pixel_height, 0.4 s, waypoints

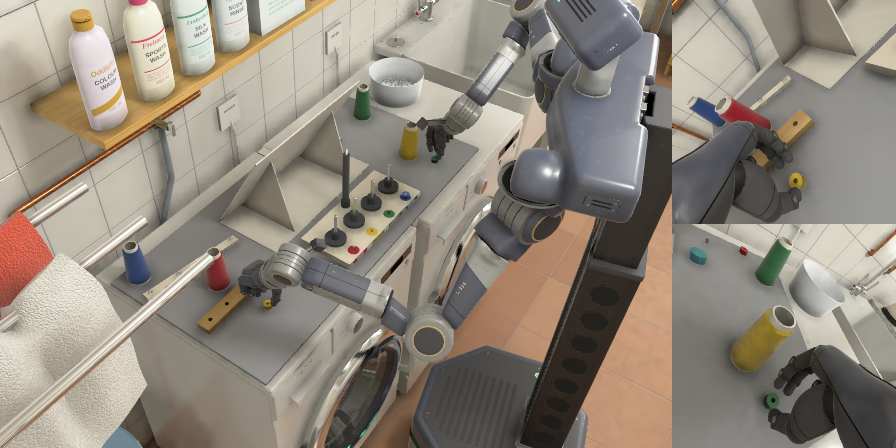R 283 1181 1506, 1 100 -1, -24 1 97, 23, tips 15 28 124, 24 66 125, 6 66 125, -10 40 66, -21 39 59. L -156 1183 982, 1 100 1, 69 0 -72, 30, tips 15 -24 124, 24 -69 125, 7 -70 126, -10 -40 66, -21 -39 59. Base. Camera 1229, 0 70 72, 100 0 0

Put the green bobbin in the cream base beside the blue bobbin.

R435150047500500501500t500501500i500500500m500500500r500500500l500500500 L266295046500500500501t500500500i500500500m500500500r500500500l500500500 B500500500
